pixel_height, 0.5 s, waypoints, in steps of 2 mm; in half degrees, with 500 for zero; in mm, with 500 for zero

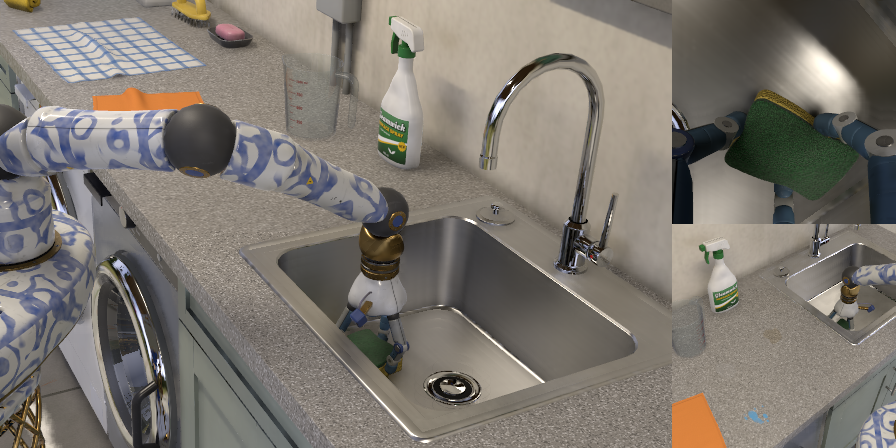R 105 933 1395, 0 100 -1, -63 1 78, 60, tips 0 -41 147, 32 18 147, -32 18 147. Camera 1697, 2 45 89, 100 -5 0

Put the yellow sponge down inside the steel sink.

R373348385500500500560t500465501i532518501m467519501
